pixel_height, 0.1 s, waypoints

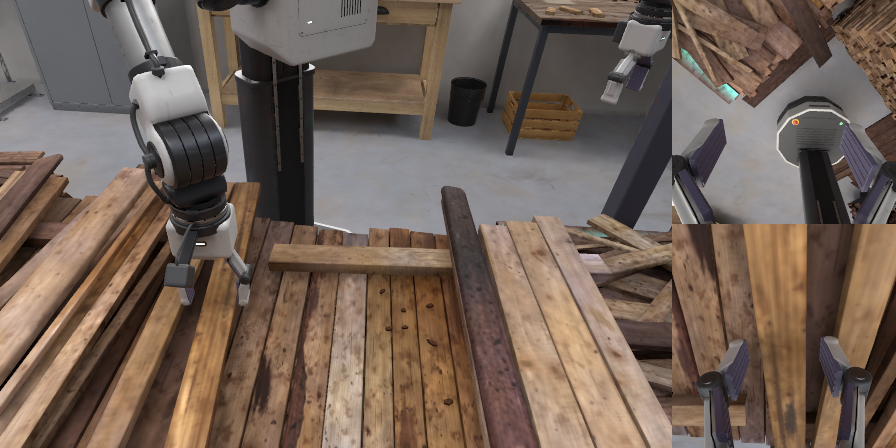R -152 459 438, 0 100 -1, -100 0 -1, 63. L 546 322 836, 0 100 0, -76 0 -65, 96. Camera 538, 2 61 79, 100 -3 0

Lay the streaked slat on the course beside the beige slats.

R217298068500501499500 L620095216500500500500
